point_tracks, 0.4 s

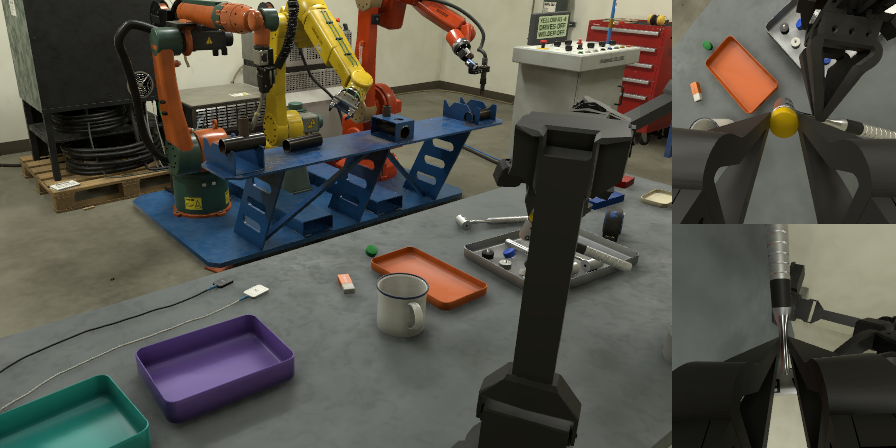R 360 14 1035, -30 66 -69, 14 -69 -71, 7. L 327 -17 1007, -12 64 76, 96 27 -7, 24. Camera 582, 1 -92 -39
0: (556.3, 187.0, 1.118)
1: (548.9, 237.1, 1.045)
2: (555.3, 226.0, 1.026)
10: (567.8, 158.6, 0.916)
11: (551.2, 215.8, 1.005)
12: (524.5, 208.5, 1.009)

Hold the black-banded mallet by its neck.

0: (557.6, 187.0, 1.114)
1: (551.5, 235.5, 1.037)
2: (556.3, 227.2, 1.023)
10: (570.1, 156.8, 0.912)
11: (550.0, 214.4, 1.001)
12: (529.5, 208.8, 1.003)
